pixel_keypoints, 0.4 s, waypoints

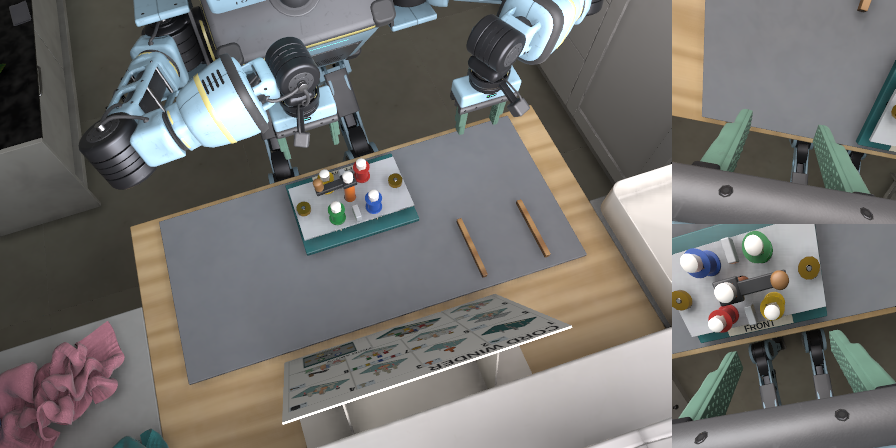R -48 -150 1080, 10 45 89, -95 30 -5, 84. L 274 -198 1111, 7 45 89, -95 29 -7, 60. Base. Camera 1062, -8 -45 -89

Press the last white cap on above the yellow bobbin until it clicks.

R453285466497337470430367468 L649285500620355500658338500 B500500500
